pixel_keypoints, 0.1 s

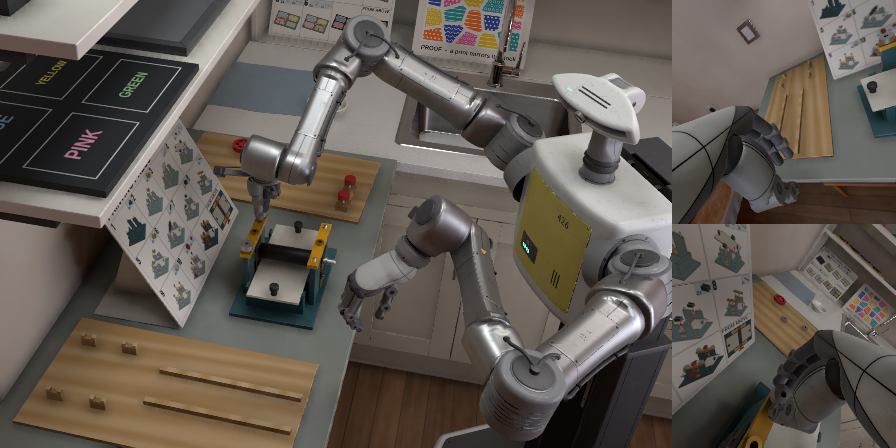R -165 -31 1841, -6 80 60, 5 -60 80, 22, tips 15 30 135, 26 67 135, 7 68 136, -11 45 65. L 57 164 1542, -6 79 60, 95 -13 27, 30, tips 15 -28 134, 25 -74 135, 7 -73 135, -11 -74 131. Base. Camera 1235, 6 -80 -60

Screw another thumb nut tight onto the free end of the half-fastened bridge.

R424407499424484501424469498t500500500i500500501m500498499r500500499 L536557500542629499519635500t500500500i499499500m500501500r500500500 B500500500
